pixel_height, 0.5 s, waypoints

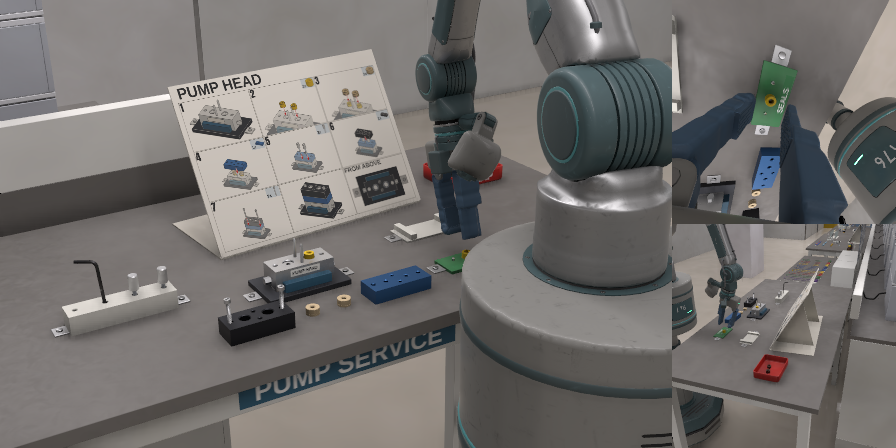R 192 616 1410, 13 96 -25, 46 -28 -84, 36. Base. Camera 675, -1 39 92, 100 3 0

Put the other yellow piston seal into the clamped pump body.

R466254015500500500485 B500500500
